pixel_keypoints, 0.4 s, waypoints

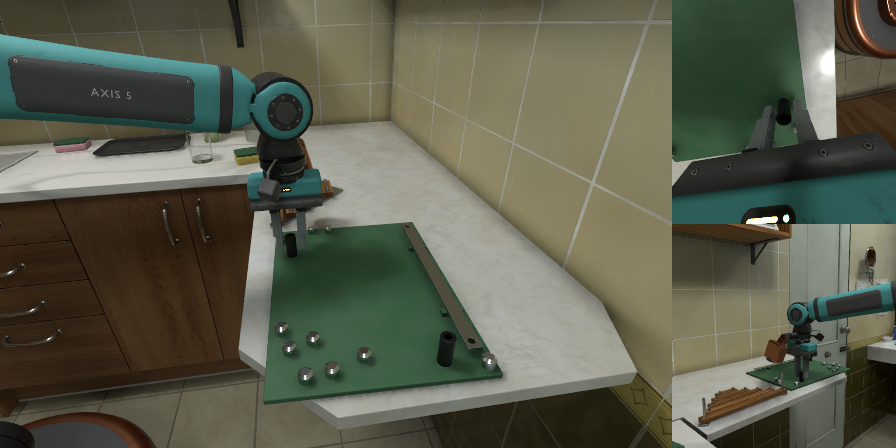R -77 30 615, 2 87 49, -99 8 -10, 25. Camera 1270, -3 -87 -49

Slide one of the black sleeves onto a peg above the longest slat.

R447419496459518493448519498
